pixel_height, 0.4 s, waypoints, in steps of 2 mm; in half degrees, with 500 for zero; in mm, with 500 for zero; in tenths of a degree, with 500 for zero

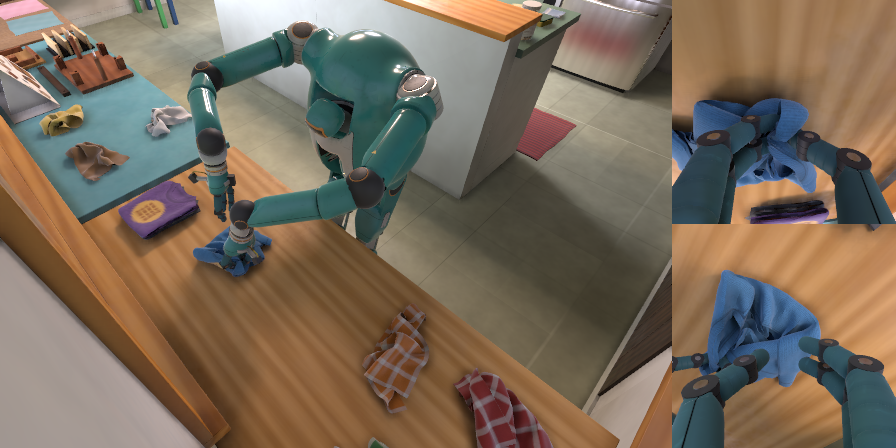R -333 860 821, -3 99 -13, 3 13 99, 28, tips 0 -23 146, 12 22 147, -12 22 147. L -291 931 684, -28 96 7, -69 -15 -71, 1, tips 0 8 142, 12 -11 145, -12 -10 145. Base. Camera 1761, 0 74 67, 100 0 0

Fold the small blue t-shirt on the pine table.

R237207450505473499503t500499500i500501500m500501500 L235263415510501503499t500479487i500518492m500518491 B500500500
